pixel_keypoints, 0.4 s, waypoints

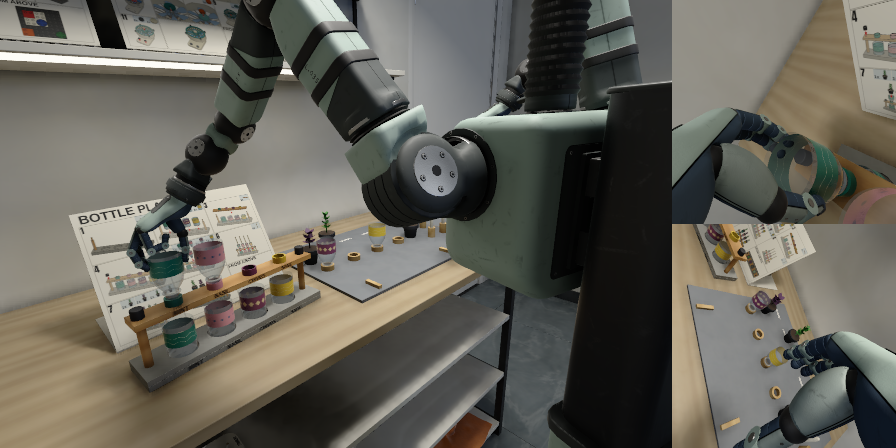R 376 -188 884, 5 96 28, -96 -3 28, 81, tips 13 -10 103, 18 89 104, 3 90 105, -11 90 102. L -303 64 611, 6 96 26, 89 -17 43, 49, tips 13 -7 105, 20 -69 105, 5 -68 105, -8 -31 53. Base. Camera 1218, -5 -96 -28

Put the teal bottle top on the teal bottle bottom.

R648315500 L315455502341555462318552543t500486499i499507500m500506499r500500500 B500500500
